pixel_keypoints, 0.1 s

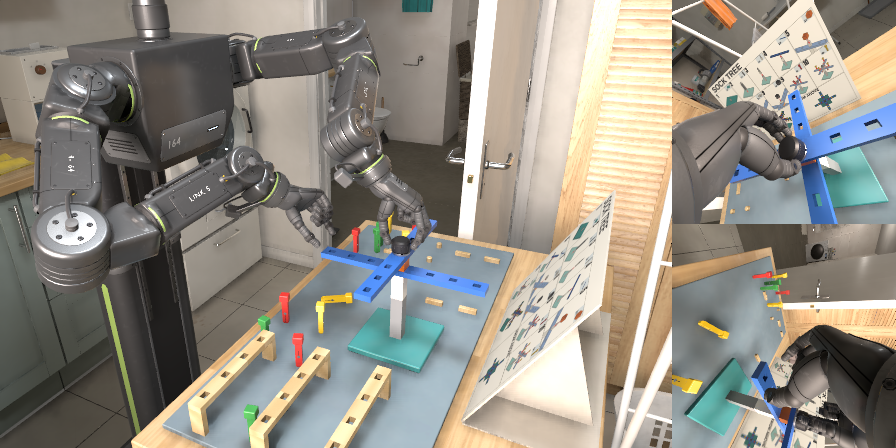R -24 22 989, 58 81 4, 48 -38 79, 28, tips 12 11 104, 13 67 105, 6 37 62, -8 34 55, -18 33 50. L 112 28 912, 0 91 42, -98 -8 18, 32, tips 12 -17 104, 20 -62 106, 6 -62 105, -8 -35 51, -18 -33 46. Base. Camera 1476, -2 -90 -43

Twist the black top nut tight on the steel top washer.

R449437499481523501492510497t500500500i500500500m500500499r500500500l500500500 L565424498549524492576521507t501500500i500501500m500500500r500501502l500500501 B500500500
